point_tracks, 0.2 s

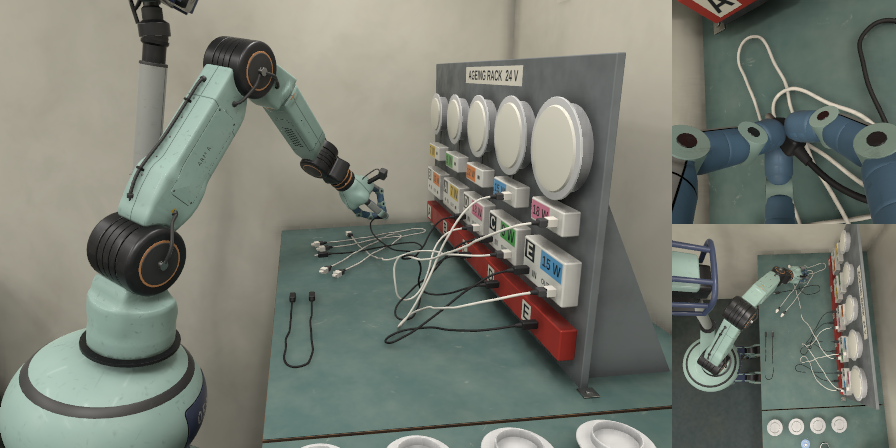R 122 -27 1369, 65 52 56, -40 86 -32, 5, tips 0 -8 142, 11 3 144, -12 3 144. Base. Camera 1252, -4 -96 -29
0: (352.5, 187.9, 1.301)
1: (382.5, 208.9, 1.373)
2: (378.9, 216.9, 1.365)
3: (0.000, -0.008, 0.142)
4: (0.011, 0.003, 0.144)
5: (-0.012, 0.003, 0.144)
base: (0.000, 0.000, 0.000)

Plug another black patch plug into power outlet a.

0: (357.5, 187.5, 1.329)
1: (391.0, 209.7, 1.382)
2: (387.3, 215.9, 1.378)
3: (0.000, 0.000, 0.138)
4: (-0.007, -0.004, 0.134)
5: (0.007, -0.004, 0.133)
